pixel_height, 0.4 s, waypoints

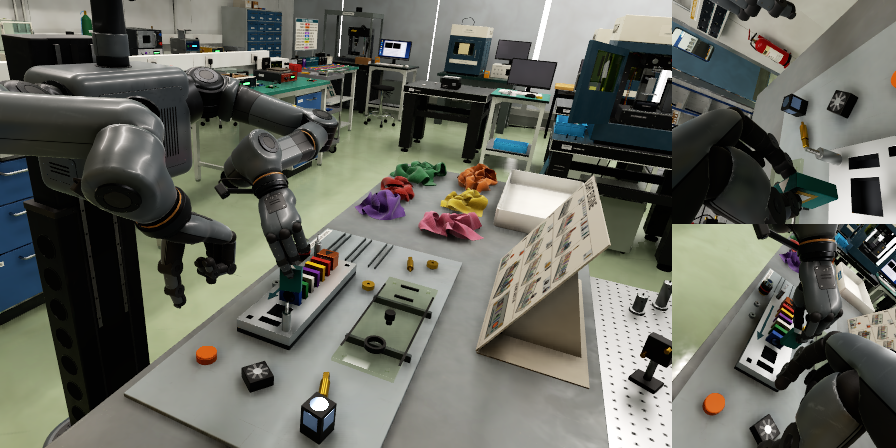R -166 356 563, 0 100 0, 53 0 85, 32, tips 17 13 123, 26 79 125, 6 44 74, -13 40 67. L -49 412 735, 38 92 -2, -20 11 97, 0, tips 17 -35 123, 24 -58 124, 6 -45 63, -14 -43 56. Base. Camera 545, 3 40 92, 100 -7 0

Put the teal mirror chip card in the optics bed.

R198285190t500500500i500500500m500500500r500500500 L274274131500533501499t505484494i499516493m500500500r500500500 B500500500
